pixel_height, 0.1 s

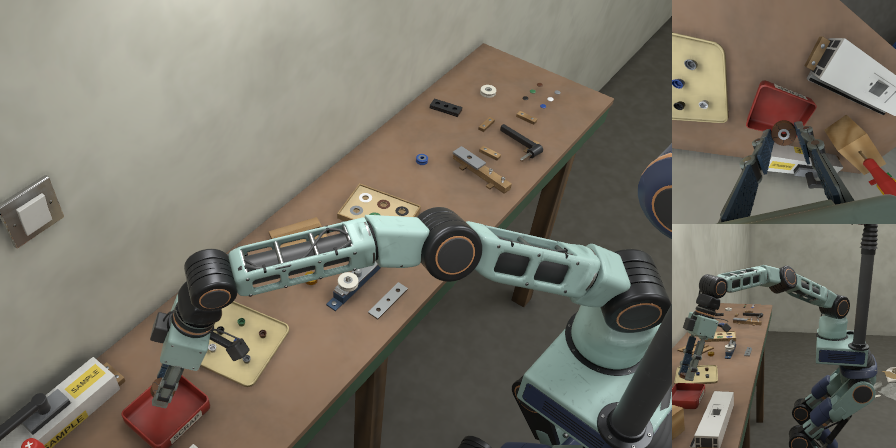R -286 1091 652, -38 92 -5, 0 -5 -100, 39. Base. Camera 1186, 0 73 68, 100 0 0

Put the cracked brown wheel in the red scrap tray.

R165386083499500501461 B500500500
